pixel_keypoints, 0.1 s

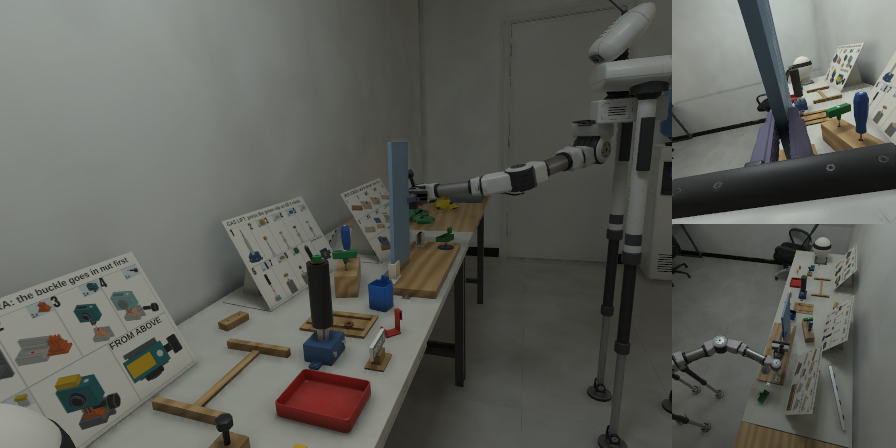R 241 -83 1453, -41 17 -90, -91 -2 41, 12. Base. Camera 517, -7 -97 -23

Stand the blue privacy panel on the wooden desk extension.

R577463502572469503566469500 B500500500
